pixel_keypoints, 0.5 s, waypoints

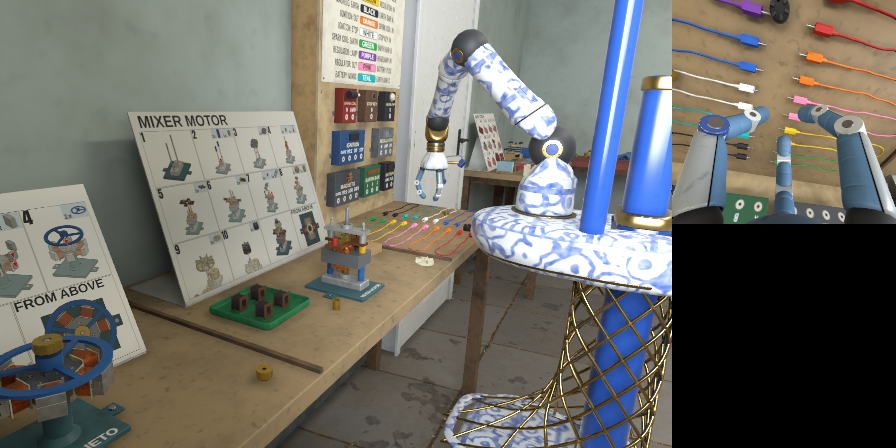R 328 -98 1648, -2 97 26, -73 16 -66, 38, tips 0 -27 146, 23 13 147, -24 13 147. Base. Camera 412, 3 -97 -25

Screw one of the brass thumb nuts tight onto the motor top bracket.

R610407592613454591601456591t500500500i500500500m500500500 B500500500
